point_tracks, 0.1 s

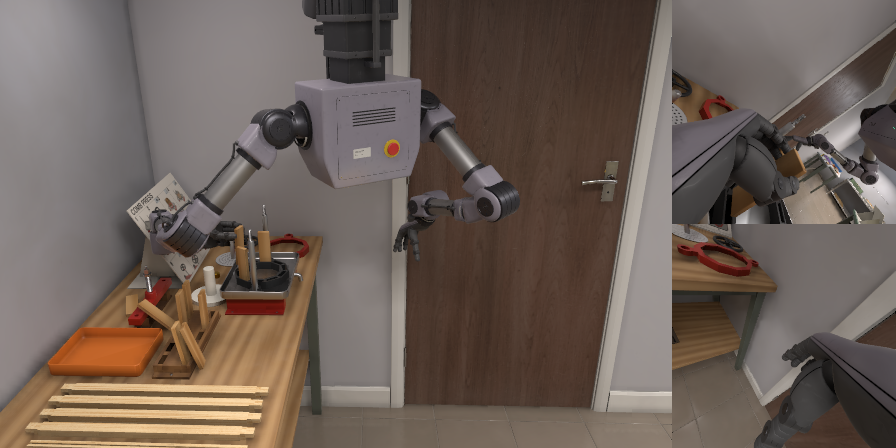R 243 99 1913, -5 97 22, -46 -22 86, 96, tips 15 -12 123, 26 105 124, 5 106 125, -16 106 122, -40 102 103. L -301 27 1710, 93 12 -36, -37 34 -86, 30, tips 14 -24 124, 22 -69 125, 5 -69 125, -12 -43 56, -28 -40 51. Base. Camera 815, -3 -93 -36
0: (409.3, 217.7, 1.886)
1: (416.2, 256.8, 1.863)
2: (396.9, 247.6, 1.963)
3: (0.015, -0.012, 0.123)
4: (0.026, 0.105, 0.124)
5: (0.005, 0.106, 0.125)
6: (-0.016, 0.106, 0.122)
7: (-0.040, 0.102, 0.103)
10: (202.7, 227.2, 1.753)
11: (231.6, 234.8, 1.689)
12: (240.2, 229.0, 1.732)
13: (0.014, -0.024, 0.124)
14: (0.022, -0.069, 0.125)
15: (0.005, -0.069, 0.125)
16: (-0.012, -0.043, 0.056)
17: (-0.028, -0.040, 0.051)
base: (0.000, 0.000, 0.000)

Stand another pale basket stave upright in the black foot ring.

0: (409.3, 217.7, 1.886)
1: (416.2, 256.7, 1.863)
2: (396.9, 247.6, 1.963)
10: (202.6, 227.5, 1.753)
11: (232.8, 234.3, 1.695)
12: (238.9, 230.2, 1.725)
13: (0.018, -0.055, 0.113)
14: (0.021, -0.053, 0.120)
15: (0.005, -0.054, 0.119)
17: (-0.028, -0.041, 0.051)
